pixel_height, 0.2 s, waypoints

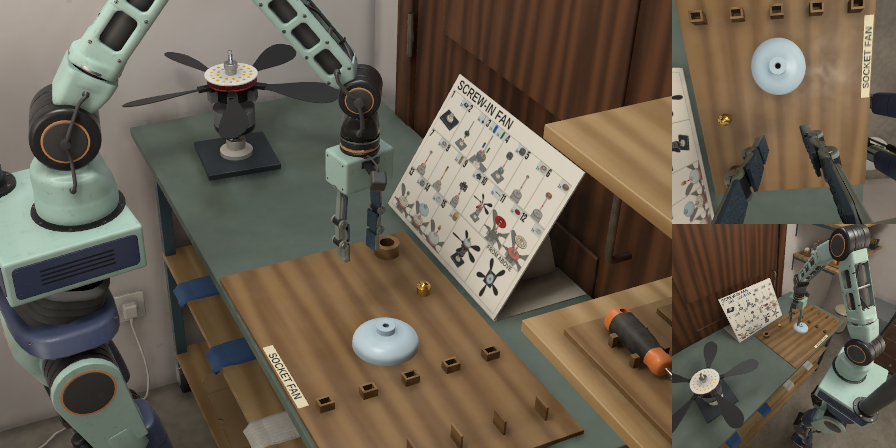R 30 972 1438, -1 100 0, -82 -1 -57, 48. Base. Camera 1122, 0 54 84, 100 1 0

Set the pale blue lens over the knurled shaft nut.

R374268133500491499500 B500500500
